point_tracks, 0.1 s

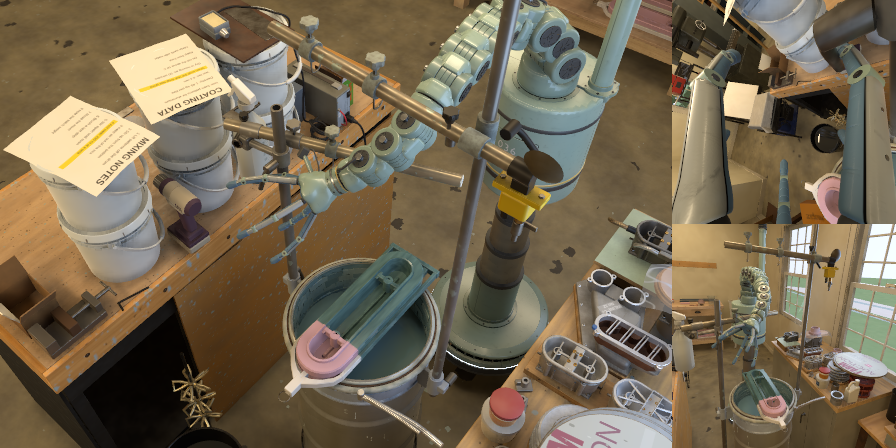R -174 -13 1564, -85 37 38, 52 70 49, 182, tips 0 -100 191, 104 -34 188, 59 81 192, -59 81 192, -95 -31 192. Camera 1525, -2 -65 -76
0: (301.7, 196.6, 1.518)
1: (230.0, 184.3, 1.514)
2: (282.2, 248.2, 1.613)
3: (0.000, -0.100, 0.191)
4: (0.104, -0.034, 0.188)
5: (0.059, 0.081, 0.192)
6: (-0.059, 0.081, 0.192)
7: (-0.095, -0.031, 0.192)

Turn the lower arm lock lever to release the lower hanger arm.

0: (302.8, 198.2, 1.515)
1: (230.9, 186.2, 1.511)
2: (283.3, 250.4, 1.609)
3: (0.000, -0.100, 0.192)
4: (0.088, -0.029, 0.194)
